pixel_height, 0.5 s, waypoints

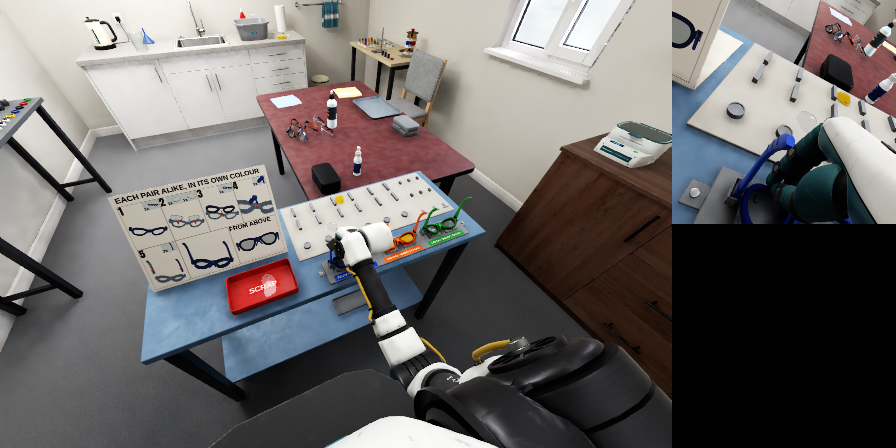R 11 666 490, -19 98 -1, -30 -5 95, 0, tips 15 44 123, 23 50 125, 5 48 124, -10 41 57, -22 42 51. Base. Head -23 47. Camera 714, 0 73 68, 100 0 0

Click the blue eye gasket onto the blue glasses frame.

R339253042t502516494i498491496m500491496r500501499l500500500 B500500500
